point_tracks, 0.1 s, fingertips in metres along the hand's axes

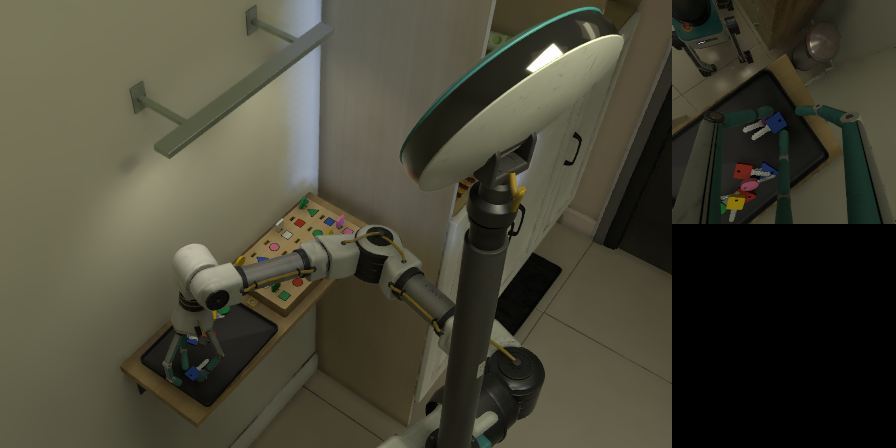R -316 322 1699, -16 81 56, -98 -21 3, 39, tips 0 -25 200, 23 13 199, -22 13 199. Base. Camera 1514, 3 -67 -74
0: (190.5, 332.2, 1.632)
1: (200.8, 376.4, 1.698)
2: (174.1, 370.5, 1.700)
3 thumb: (0.000, -0.025, 0.200)
4 index: (0.023, 0.013, 0.199)
5 middle: (-0.022, 0.013, 0.199)
base: (0.000, 0.000, 0.000)

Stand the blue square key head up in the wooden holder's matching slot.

0: (191.2, 333.7, 1.636)
1: (200.6, 377.4, 1.703)
2: (175.5, 371.8, 1.705)
3 thumb: (0.000, -0.022, 0.200)
4 index: (0.021, 0.012, 0.199)
5 middle: (-0.020, 0.012, 0.199)
